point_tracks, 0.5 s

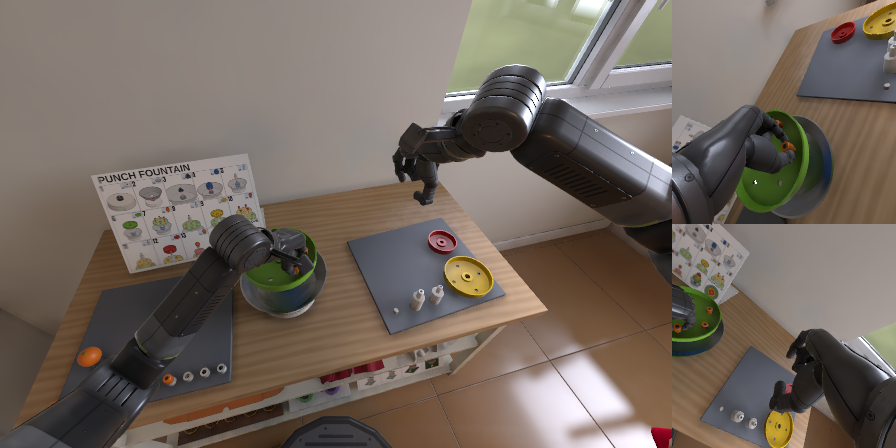R 139 -62 514, -1 69 72, -34 -68 65, 25, tips 16 19 106, 16 75 108, 6 44 75, -10 41 66, -21 39 59. L -95 99 627, 0 69 72, -39 67 -64, 4, tips 15 -34 125, 15 -61 125, 6 -45 63, -10 -43 56, -22 -41 51. Base. Head 0 46. Camera 1459, 0 -69 -72
0: (423.3, 131.0, 0.428)
1: (414.4, 197.5, 0.500)
2: (402.2, 183.3, 0.529)
3: (0.016, 0.019, 0.106)
4: (0.016, 0.075, 0.108)
5: (0.006, 0.044, 0.075)
6: (-0.010, 0.041, 0.066)
7: (-0.021, 0.039, 0.059)
10: (287.7, 231.3, 0.540)
11: (291.6, 270.0, 0.620)
12: (296.6, 262.1, 0.635)
13: (0.015, -0.034, 0.125)
14: (0.015, -0.061, 0.125)
15: (0.006, -0.045, 0.063)
16: (-0.010, -0.043, 0.056)
17: (-0.022, -0.041, 0.051)
base: (0.000, 0.000, 0.000)
head: (0.001, 0.800)

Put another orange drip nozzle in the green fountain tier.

0: (423.3, 131.0, 0.428)
1: (414.4, 197.5, 0.500)
2: (402.1, 183.2, 0.529)
3: (0.017, 0.019, 0.106)
5: (0.006, 0.043, 0.075)
10: (288.4, 235.1, 0.549)
11: (292.5, 272.2, 0.629)
12: (296.8, 265.5, 0.642)
13: (0.016, -0.043, 0.122)
14: (0.016, -0.053, 0.123)
17: (-0.021, -0.041, 0.052)
